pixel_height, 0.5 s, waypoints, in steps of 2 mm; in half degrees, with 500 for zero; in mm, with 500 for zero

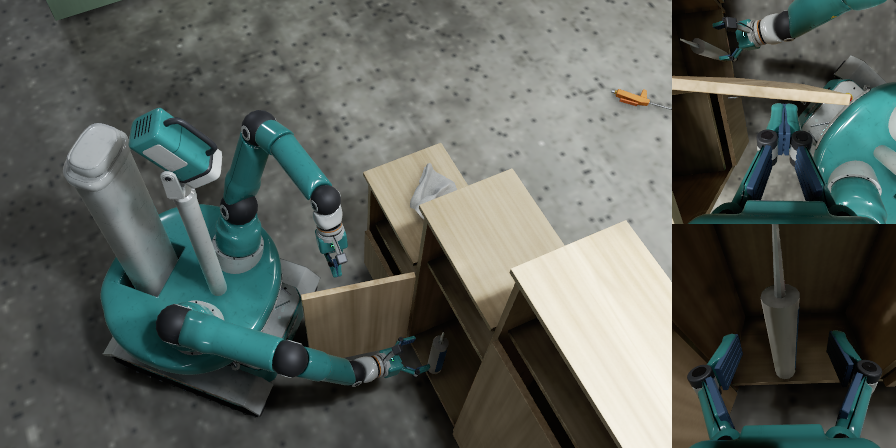R 199 2126 785, 86 34 37, 40 0 -92, 83. L -40 1746 873, 9 94 -33, -97 0 -26, 0. Camera 2393, -2 87 50, 100 2 0

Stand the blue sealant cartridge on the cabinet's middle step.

R423350132500499500500 L335267325500500500500
